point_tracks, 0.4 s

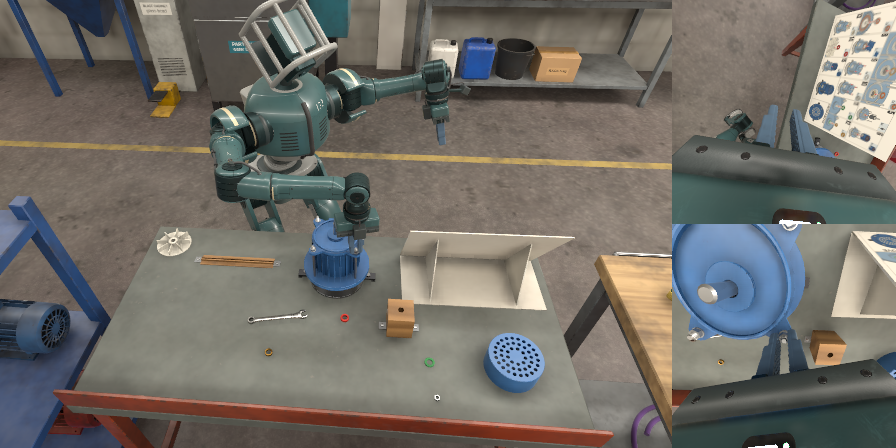R 54 65 1192, 2 72 69, 98 -14 12, 12. L 326 -262 1347, 22 81 54, -6 56 -82, 19. Base. Camera 1839, -1 -72 -69
0: (355.5, 214.7, 1.109)
1: (349.2, 247.8, 1.190)
2: (360.6, 246.0, 1.194)
10: (436.7, 100.6, 1.282)
11: (441.3, 140.6, 1.331)
12: (439.5, 135.5, 1.363)
base: (0.000, 0.000, 0.000)

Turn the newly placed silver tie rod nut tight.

0: (355.4, 215.0, 1.108)
1: (351.7, 245.6, 1.196)
2: (357.6, 248.9, 1.187)
10: (436.7, 100.6, 1.282)
11: (441.3, 140.7, 1.331)
12: (439.5, 135.6, 1.363)
